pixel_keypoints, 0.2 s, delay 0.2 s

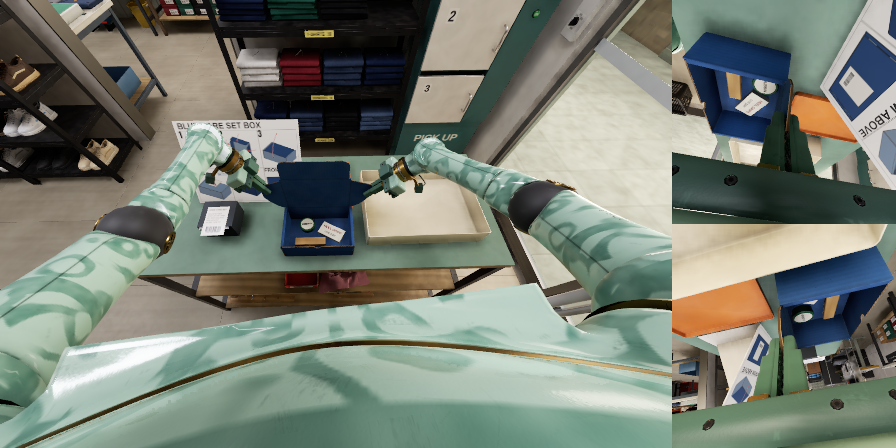R 104 -104 730, -68 37 63, 2 87 -49, 2. L -220 -109 708, 47 43 77, -3 -87 50, 2. Base. Camera 1545, 0 -49 -87

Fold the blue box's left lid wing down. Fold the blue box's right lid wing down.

R562434482531453492531457498 L398420484429448491430453498 B500500500
